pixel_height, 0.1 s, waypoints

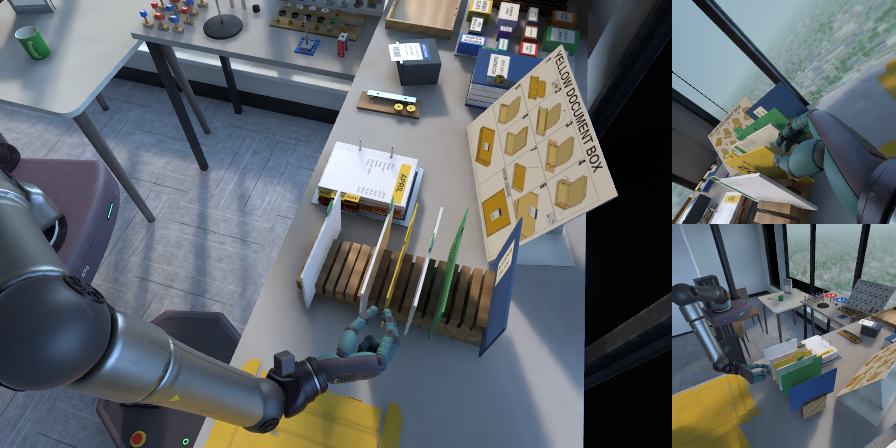R 60 712 270, 40 14 91, 91 -1 -40, 8, tips 15 35 124, 24 59 125, 6 59 125, -10 40 66, -21 39 60. Base. Camera 882, -1 84 54, 100 2 0

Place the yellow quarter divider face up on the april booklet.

R381307168501500500499t500501499i500499500m500500500r500500501l500500500 B500501500
